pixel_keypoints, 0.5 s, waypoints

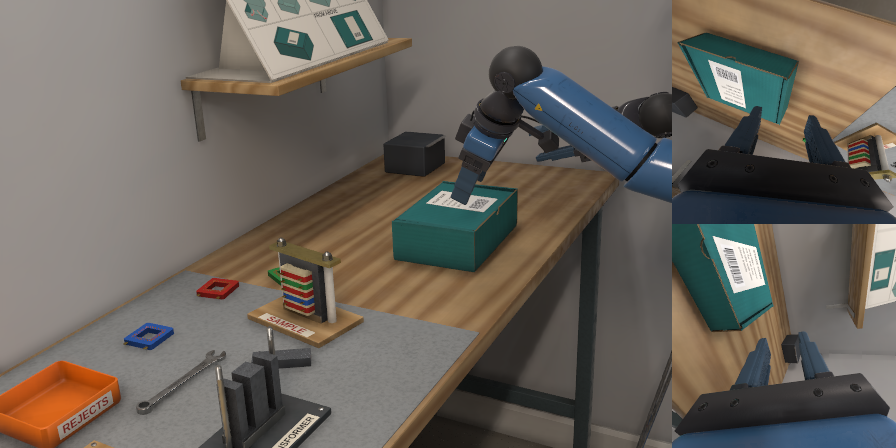R 386 -152 1518, -79 16 59, -33 -93 -19, 40. L 218 -67 1319, -18 68 71, -48 57 -67, 59. Base. Camera 595, -7 -93 -36

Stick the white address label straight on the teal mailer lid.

done
